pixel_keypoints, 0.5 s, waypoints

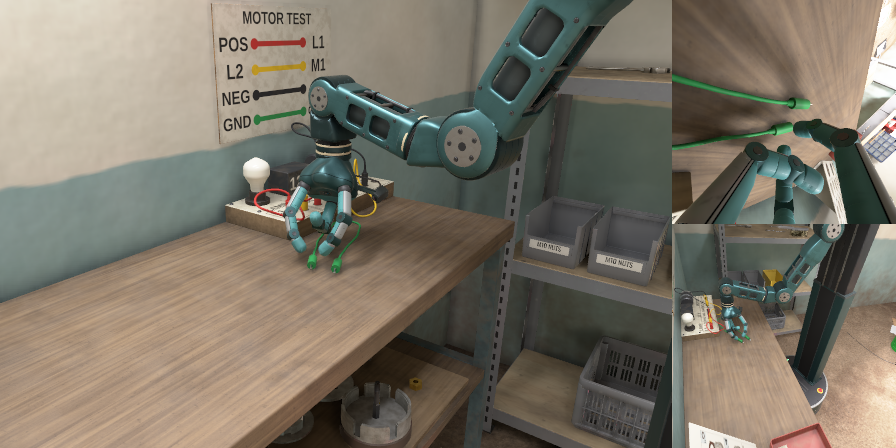R -33 36 872, -20 93 -31, -22 -35 -91, 32, tips 0 30 106, 19 11 152, -19 11 152. Base. Camera 359, 1 -94 -34

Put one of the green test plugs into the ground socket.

R493447507482556510474541505t500500500i501501500m500500500 B500500500
